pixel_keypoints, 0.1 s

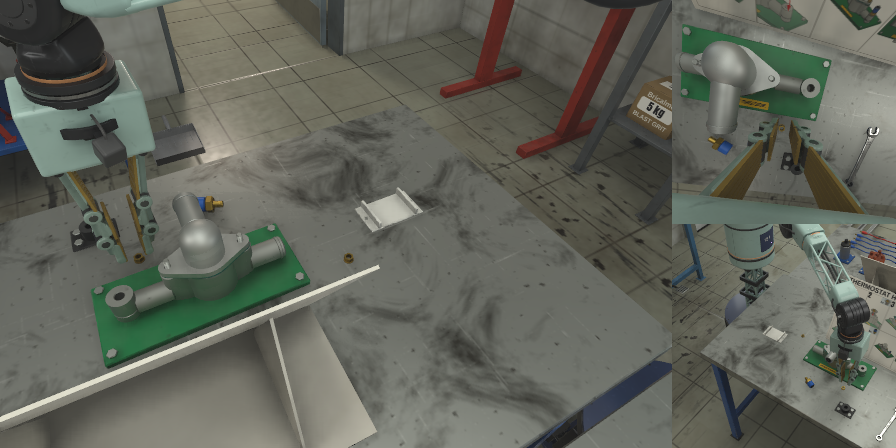R -292 23 627, -9 70 71, -85 32 -42, 24. Camera 538, 2 -68 -73

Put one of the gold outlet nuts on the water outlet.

R272427505311516504280531505
